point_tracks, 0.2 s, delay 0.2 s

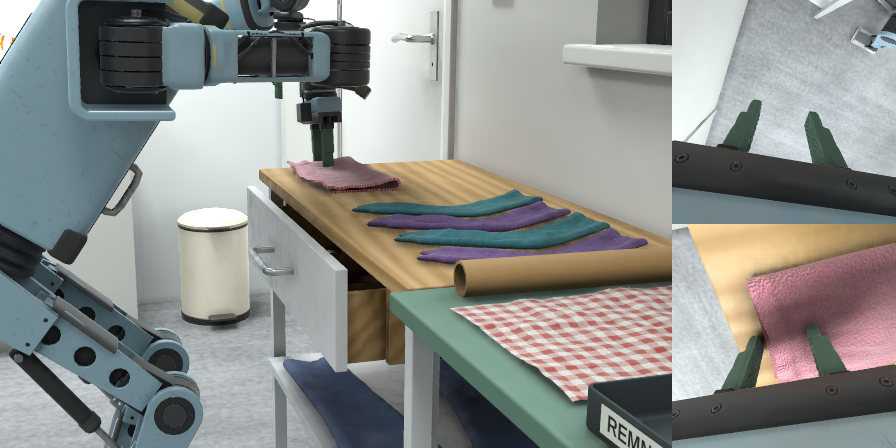R -24 -121 1813, 4 99 9, 31 8 -95, 50. L -98 -288 2059, 0 98 22, -87 11 -48, 50. Base. Camera 1085, 0 -97 -22
0: (319.6, 97.8, 1.802)
1: (317.1, 160.3, 1.846)
2: (327.8, 160.7, 1.779)
10: (289.5, 35.7, 2.032)
11: (275.8, 92.3, 2.042)
12: (304.4, 90.8, 2.076)
base: (0.000, 0.000, 0.000)

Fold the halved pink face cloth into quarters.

0: (319.5, 100.8, 1.802)
1: (320.1, 163.3, 1.828)
2: (324.9, 163.5, 1.798)
10: (289.6, 35.8, 2.032)
11: (275.9, 92.4, 2.042)
12: (304.5, 91.0, 2.076)
